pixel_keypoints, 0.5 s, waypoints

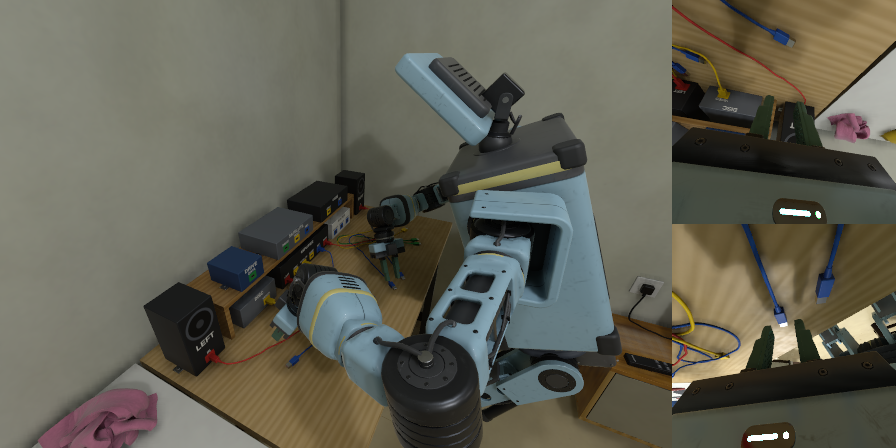R 192 178 1051, 19 98 1, 93 -19 30, 29. L -127 249 726, -43 65 62, -46 44 -77, 28. Base. Camera 706, -1 -88 -48

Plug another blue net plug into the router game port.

R548533508548587508561581508 B500500500
